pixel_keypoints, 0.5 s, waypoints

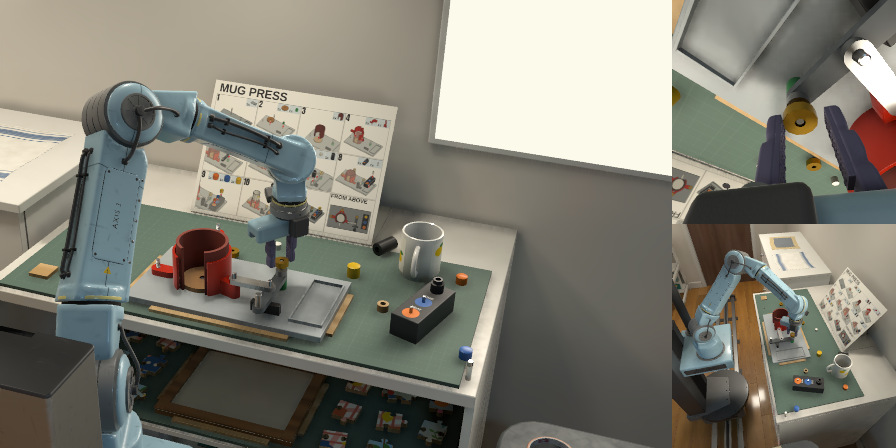R -90 58 1637, -5 88 47, -80 24 -54, 32. Base. Camera 1762, 5 -89 -46

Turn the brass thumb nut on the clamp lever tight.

R448456504449530511445553497 B500500500
